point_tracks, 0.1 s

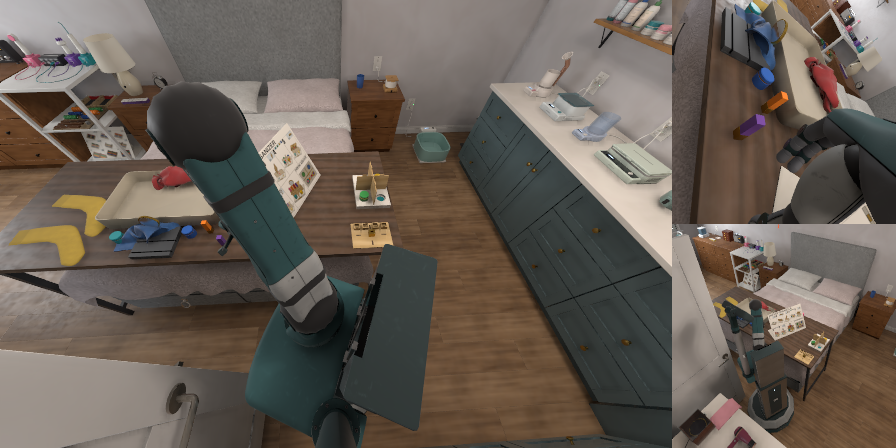R -344 45 803, 8 49 87, -80 -49 35, 58, tips 15 11 124, 21 83 126, 4 83 125. Base. Head -70 55. Camera 1648, 0 -57 -82
0: (221.5, 218.5, 0.699)
1: (246.2, 241.0, 0.789)
2: (232.0, 230.1, 0.816)
3: (0.015, 0.011, 0.124)
4: (0.021, 0.083, 0.126)
5: (0.004, 0.083, 0.125)
base: (0.000, 0.000, 0.000)
head: (-1.221, 0.958)

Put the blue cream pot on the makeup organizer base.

0: (201.5, 224.5, 0.687)
1: (229.5, 245.4, 0.780)
2: (213.4, 236.1, 0.803)
3: (0.015, 0.010, 0.124)
4: (0.021, 0.084, 0.125)
5: (0.004, 0.084, 0.125)
head: (-1.220, 0.959)
